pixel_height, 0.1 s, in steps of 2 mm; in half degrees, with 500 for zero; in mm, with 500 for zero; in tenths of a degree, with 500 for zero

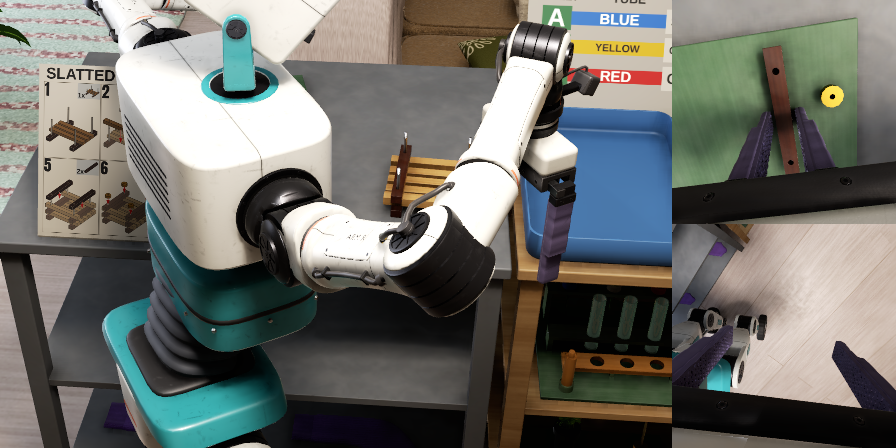R 222 846 1088, 0 100 0, 45 0 -89, 128. L -137 1189 1911, 0 100 0, 18 0 -98, 30. Base. Camera 2033, 0 60 80, 100 0 0

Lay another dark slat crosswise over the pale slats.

R514238593 L266121422500500500470 B500500500
